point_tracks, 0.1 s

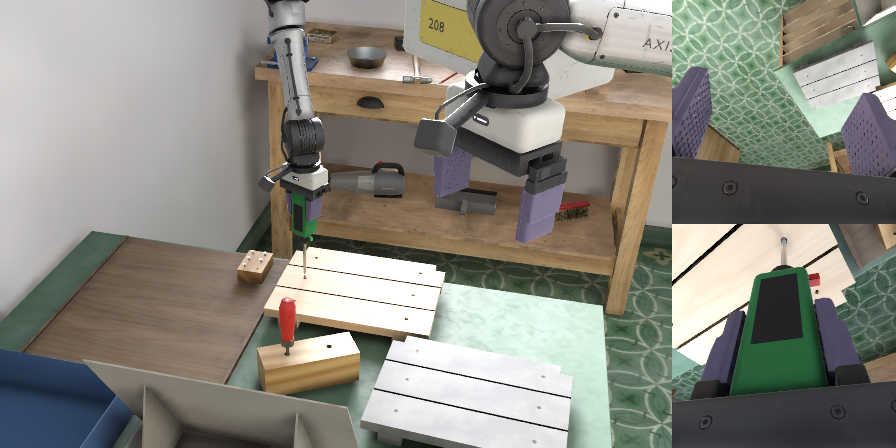R -69 -31 1795, -1 87 50, -78 -32 54, 42. L 143 -21 756, -2 87 50, -60 -41 69, 94. Base. Camera 1088, 2 -87 -50
0: (302.9, 158.6, 1.736)
1: (314.1, 213.1, 1.779)
2: (292.5, 204.3, 1.812)
10: (506.7, 74.5, 0.696)
11: (447.9, 176.9, 0.796)
12: (538.6, 225.3, 0.717)
base: (0.000, 0.000, 0.000)

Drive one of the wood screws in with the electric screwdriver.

0: (303.2, 160.9, 1.739)
1: (312.5, 214.5, 1.784)
2: (294.3, 207.0, 1.812)
10: (506.8, 74.6, 0.696)
11: (447.9, 176.9, 0.795)
12: (538.6, 225.3, 0.717)
